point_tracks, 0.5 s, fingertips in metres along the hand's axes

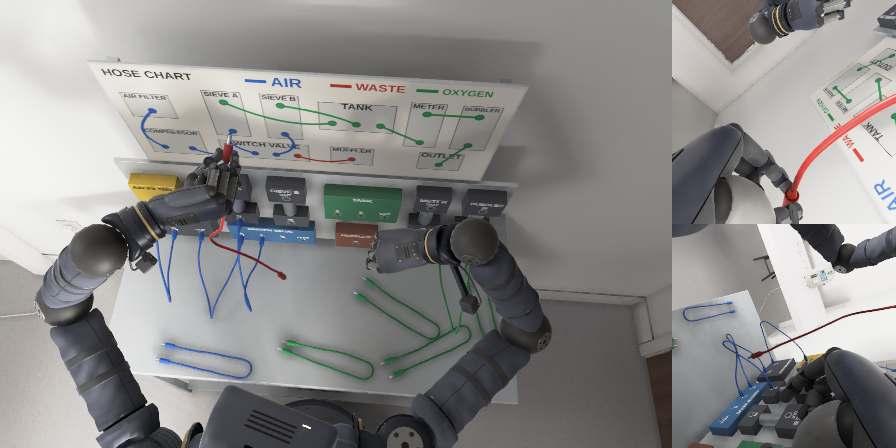R 99 64 958, -9 0 100, -97 20 -9, 26, tips 15 19 124, 15 75 125, 6 44 74, -10 40 66, -22 39 59. L -166 -99 754, 29 -87 40, -96 -26 13, 1, tips 15 -34 124, 16 -56 126, 6 -45 63, -10 -43 56, -22 -42 51. Base. Camera 1442, -1 -42 -91
0: (400.1, 260.6, 0.839)
1: (397.7, 253.5, 0.960)
2: (374.8, 258.5, 0.956)
3 thumb: (0.015, 0.019, 0.124)
4 index: (0.015, 0.075, 0.125)
5 middle: (0.006, 0.044, 0.074)
6 ring: (-0.010, 0.040, 0.066)
7 little: (-0.022, 0.039, 0.059)
10: (193.8, 226.8, 0.706)
11: (219.4, 156.1, 0.755)
12: (232.5, 159.6, 0.753)
13 thumb: (0.015, -0.034, 0.124)
14 index: (0.016, -0.056, 0.126)
15 middle: (0.006, -0.045, 0.063)
16 ring: (-0.010, -0.043, 0.056)
17 little: (-0.022, -0.042, 0.051)
base: (0.000, 0.000, 0.000)

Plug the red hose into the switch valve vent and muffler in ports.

4 index: (0.015, 0.076, 0.125)
5 middle: (0.007, 0.044, 0.074)
7 little: (-0.021, 0.039, 0.059)
10: (193.8, 226.8, 0.706)
11: (219.9, 156.2, 0.755)
12: (232.1, 159.4, 0.753)
13 thumb: (0.020, -0.063, 0.110)
14 index: (0.022, -0.025, 0.110)
16 ring: (-0.011, -0.043, 0.056)
